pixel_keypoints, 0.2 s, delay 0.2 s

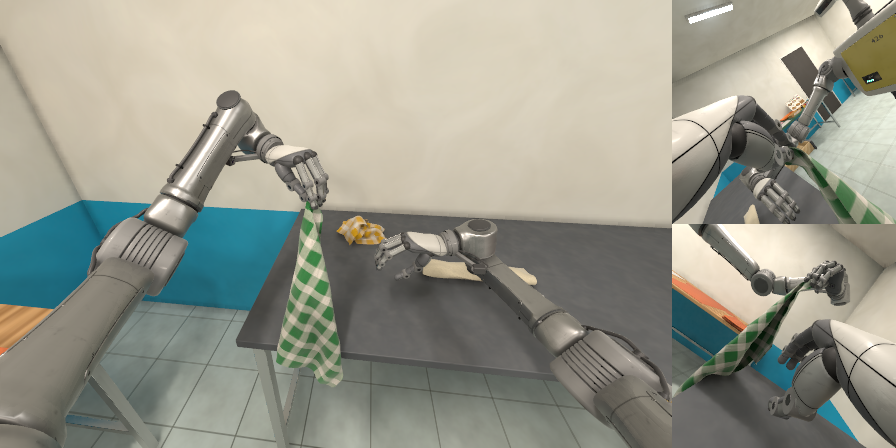R 139 119 689, -64 67 37, -77 -55 -33, 50, tips 13 18 134, 25 84 135, 7 84 135, -11 84 132. L -48 -46 558, 45 89 10, -64 24 73, 0, tips 19 -52 133, 26 -61 137, 6 -56 136, -12 -52 131. Base. Head 6 30. Camera 1414, 0 -86 -50

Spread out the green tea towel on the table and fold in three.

R587523505560578496543558505t500502500i500498500m500499500r500500500 L449387500t500492497i497512496m500504498 B500500500
